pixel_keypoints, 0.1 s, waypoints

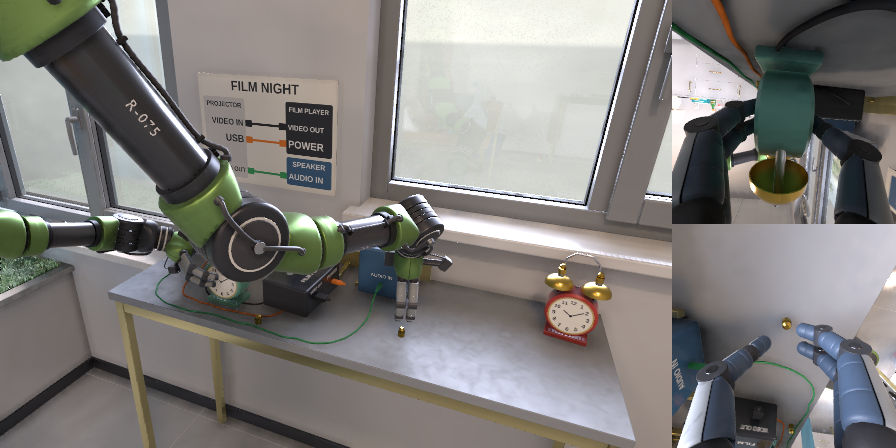R 141 176 921, -2 92 39, -7 38 -92, 28, tips 0 -23 146, 12 22 147, -12 22 147. L -276 115 1043, 83 54 -16, 39 -34 86, 44, tips 0 30 144, 12 -31 146, -12 -31 146. Base. Camera 578, 2 -92 -38

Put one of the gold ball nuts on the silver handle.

R570561507565628504566645511i500500500m500500500 L345533499390567495377581507t500473491i500522494m500523494 B500500500
